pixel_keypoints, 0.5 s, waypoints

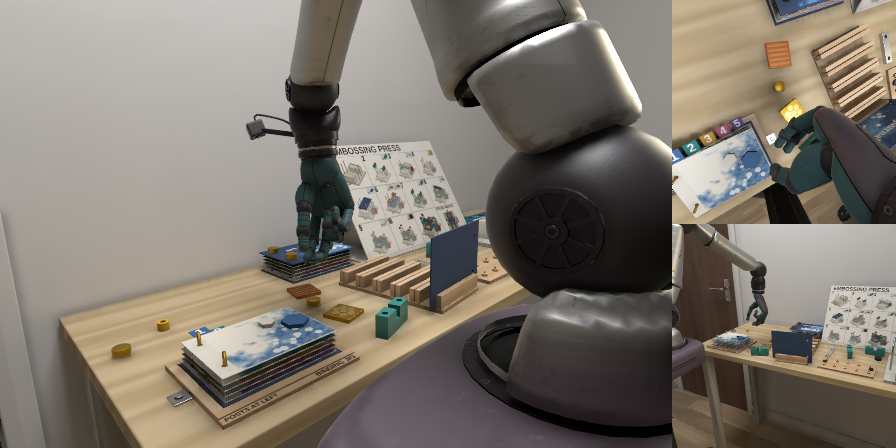R -40 37 634, -13 87 -47, 31 48 82, 21, tips 15 29 124, 24 65 125, 7 65 125, -10 40 66, -21 39 60. Base. Camera 298, -3 -98 -21

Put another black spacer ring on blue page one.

R485430499467517492479540505t499490502i499512502m499493496r500500500l501500499 B500500500
